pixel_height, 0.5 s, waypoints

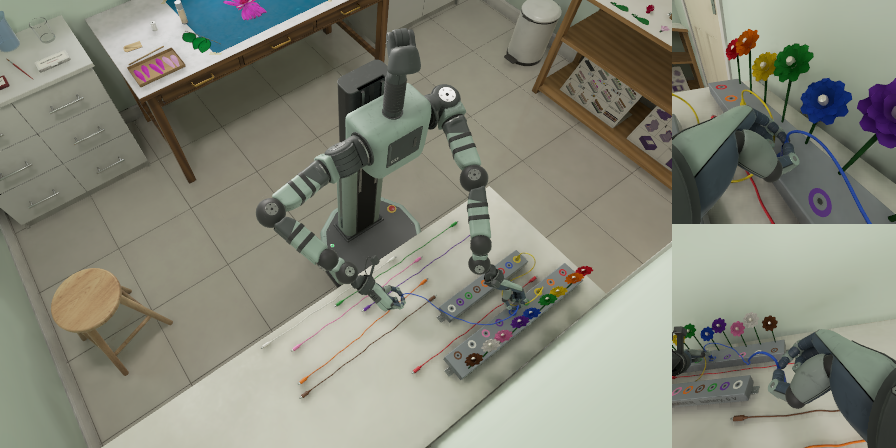R 176 1397 544, 84 50 22, 25 0 -97, 0, tips 14 29 91, 16 43 92, 5 37 56, -9 36 49. L 559 1506 541, 17 56 -81, -96 -8 -26, 0, tips 15 -31 90, 16 -45 92, 5 -37 53, -8 -36 47. Base. Camera 1570, -2 86 50, 100 3 0

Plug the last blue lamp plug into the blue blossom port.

R403297173500500500501t501505498i501496497m500500500r500500500 L512312042500500500501t501493497i502507496m500500500r500500500 B500500500
